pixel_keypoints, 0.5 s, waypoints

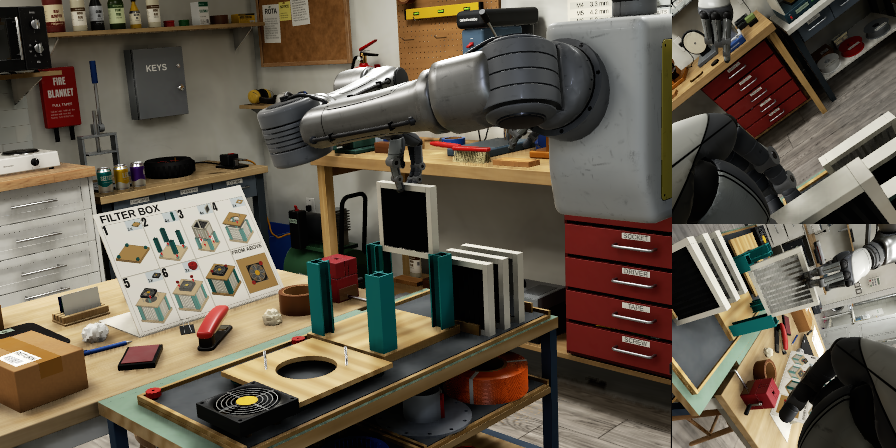R 440 -190 2069, -34 75 57, -76 14 -63, 25, tips 14 22 134, 16 80 135, 7 47 80, -11 43 71. L 144 -82 1788, 7 98 21, -72 19 -67, 14, tips 16 -34 134, 26 -64 136, 7 -65 135, -11 -46 60. Base. Camera 617, -7 -98 -21

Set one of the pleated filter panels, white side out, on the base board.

R706318500689379501675381499t500500500i500500500m500500500r500500499 L568405509567492511573489506t503475491i497515494m499512495r500501500 B500500500
